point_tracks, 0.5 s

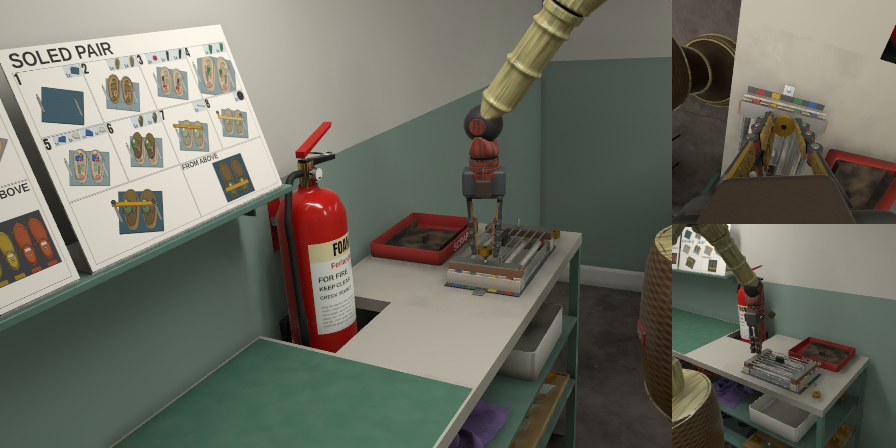R 337 48 1467, 9 94 32, -96 0 27, 32. Base. Camera 645, -9 -94 -32
0: (483.4, 193.5, 1.428)
1: (495.9, 244.6, 1.460)
2: (472.5, 244.3, 1.474)
base: (0.000, 0.000, 0.000)

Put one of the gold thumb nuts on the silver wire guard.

0: (483.4, 198.5, 1.432)
1: (488.7, 249.2, 1.467)
2: (479.7, 249.1, 1.473)
